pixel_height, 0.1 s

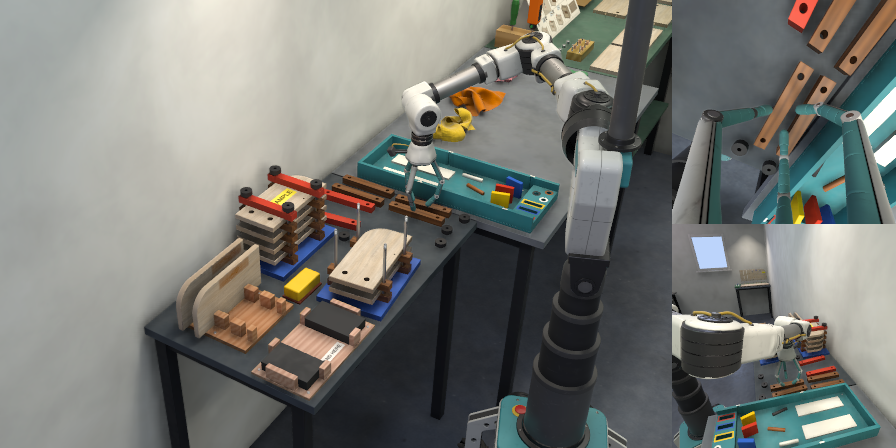R 235 1394 2112, 0 100 1, 52 -1 86, 41, tips 0 -27 199, 23 14 199, -24 14 199. Base. Camera 1437, 0 57 82, 100 0 0

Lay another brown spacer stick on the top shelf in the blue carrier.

R417208022500500500494t500505500i495497500m505497500 B500500500
